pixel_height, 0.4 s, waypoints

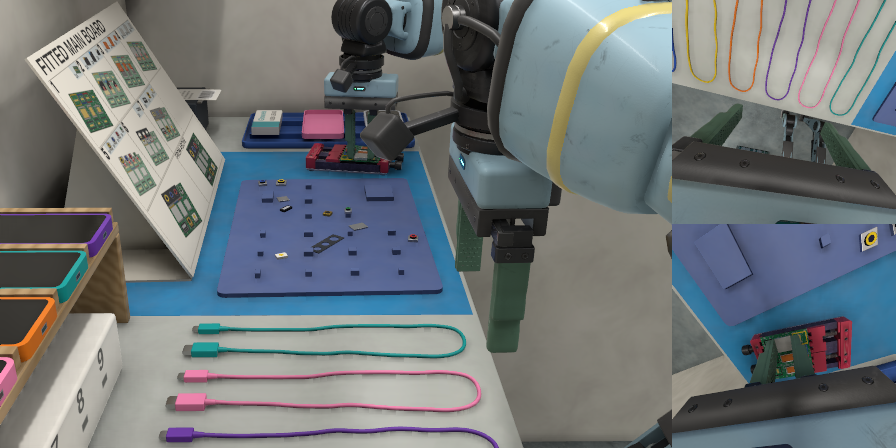R 41 388 1149, 1 100 0, -99 1 16, 21. L 114 284 501, 0 100 0, -4 0 100, 110. Base. Camera 426, 0 41 91, 100 0 0

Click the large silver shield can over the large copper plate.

R360148038500500500515 B500500500
